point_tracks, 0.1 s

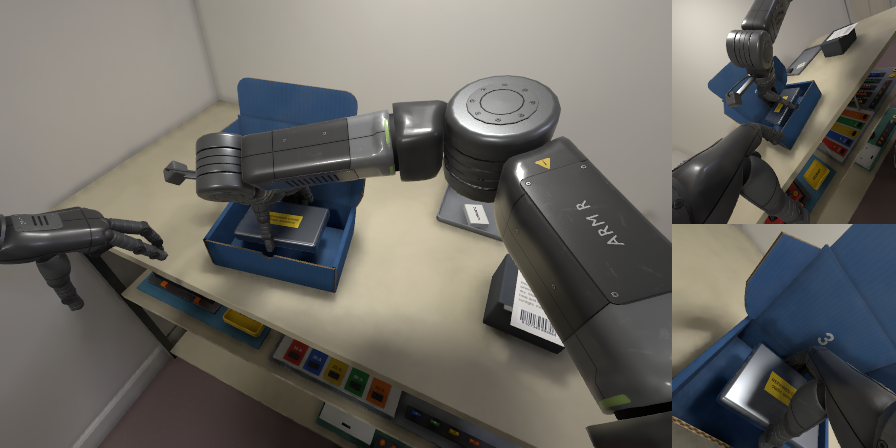R -102 -5 615, 12 70 70, 24 -71 67, 96, tips 15 -11 123, 21 105 125, 4 101 125, -12 101 122, -28 98 105. L -304 72 461, 9 62 78, -74 56 -36, 96, tips 15 12 123, 24 -106 124, 7 -107 125, -10 -40 66, -22 -39 60. Base. Head -13 42. Camera 525, 2 -68 -73
0: (263.1, 167.3, 0.531)
1: (268.8, 243.4, 0.576)
2: (290.8, 199.7, 0.654)
3: (0.015, -0.011, 0.123)
4: (0.021, 0.105, 0.125)
5: (0.004, 0.101, 0.125)
6: (-0.012, 0.101, 0.122)
7: (-0.028, 0.098, 0.105)
10: (51.8, 220.9, 0.367)
11: (74.4, 301.3, 0.440)
12: (156.0, 249.7, 0.482)
13: (0.015, 0.012, 0.123)
14: (0.024, -0.106, 0.124)
15: (0.007, -0.107, 0.125)
16: (-0.010, -0.040, 0.066)
17: (-0.022, -0.039, 0.060)
base: (0.000, 0.000, 0.000)
head: (-0.221, 0.727)

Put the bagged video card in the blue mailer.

0: (266.1, 184.3, 0.558)
1: (272.5, 253.2, 0.608)
2: (291.2, 214.3, 0.677)
3: (0.014, 0.010, 0.127)
4: (0.021, 0.093, 0.127)
5: (0.004, 0.094, 0.125)
6: (-0.012, 0.097, 0.122)
7: (-0.028, 0.100, 0.105)
10: (51.8, 220.8, 0.367)
11: (74.4, 301.3, 0.440)
12: (156.0, 249.7, 0.482)
13: (0.016, 0.011, 0.123)
14: (0.024, -0.107, 0.124)
16: (-0.010, -0.041, 0.066)
17: (-0.022, -0.039, 0.059)
